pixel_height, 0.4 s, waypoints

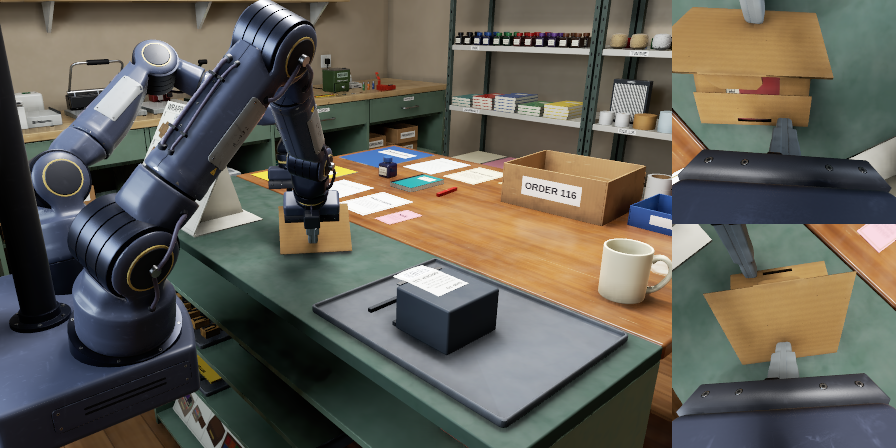R -57 441 1150, -2 87 49, 100 0 4, 0. L -106 441 1282, 1 99 -10, -100 0 -5, 0. Base. Camera 481, -1 34 94, 100 2 0

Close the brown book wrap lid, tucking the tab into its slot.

R313224050498500501500 L294219033500500500501 B500500500
